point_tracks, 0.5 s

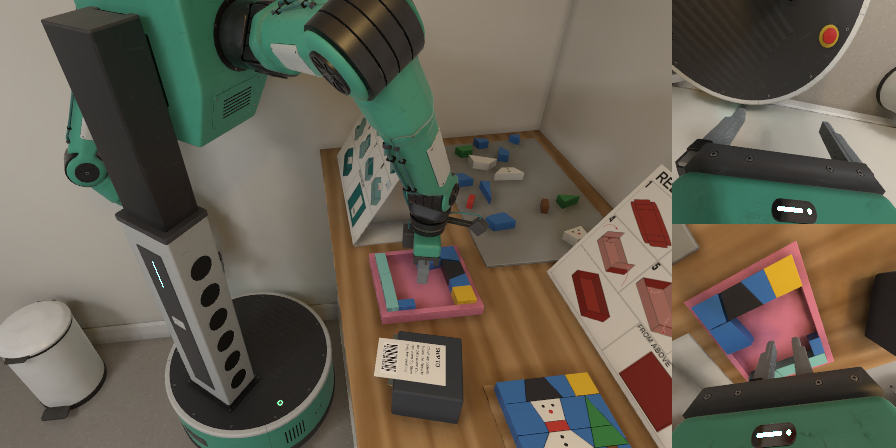R 176 98 912, 4 77 63, -15 63 -76, 23. L -466 174 1597, 5 78 63, -99 11 -6, 110. Base. Camera 1593, -5 -77 -63
0: (426.6, 225.8, 0.836)
1: (421.4, 263.6, 0.929)
2: (421.4, 278.9, 0.896)
10: (196.2, 246.9, 1.522)
11: (185.9, 274.0, 1.593)
12: (222.7, 269.8, 1.601)
base: (0.000, 0.000, 0.000)

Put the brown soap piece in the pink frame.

0: (475.6, 191.6, 0.912)
1: (472.2, 231.4, 1.000)
2: (462.2, 241.4, 0.975)
10: (196.4, 246.8, 1.522)
11: (186.0, 273.9, 1.593)
12: (222.8, 269.8, 1.601)
